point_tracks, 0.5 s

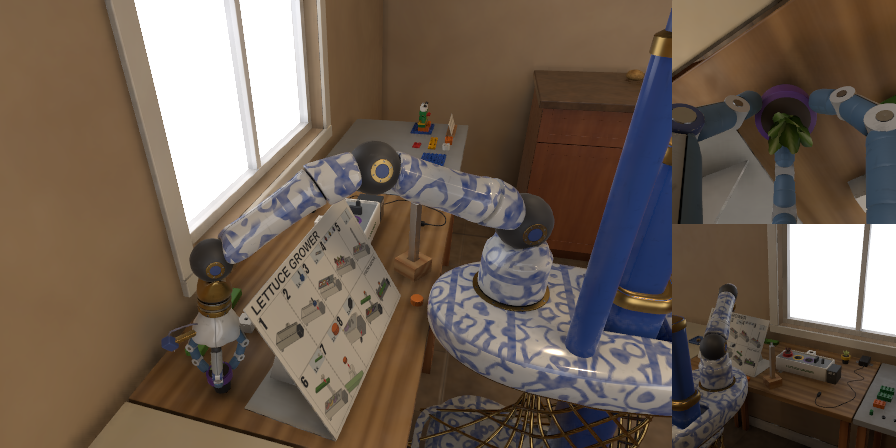R -230 286 905, -7 89 44, -22 -45 87, 44, tips 0 -28 146, 26 15 146, -27 16 146. Base. Camera 757, -4 -86 -52
0: (214.8, 320.1, 0.851)
1: (217.6, 381.2, 0.877)
2: (217.8, 357.7, 0.932)
3: (0.000, -0.028, 0.146)
4: (0.026, 0.015, 0.146)
5: (-0.027, 0.016, 0.146)
base: (0.000, 0.000, 0.000)

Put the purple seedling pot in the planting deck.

0: (208.1, 290.7, 0.816)
1: (211.3, 352.5, 0.848)
2: (211.7, 334.9, 0.890)
3: (0.000, -0.018, 0.142)
4: (0.014, 0.008, 0.141)
5: (-0.013, 0.007, 0.141)
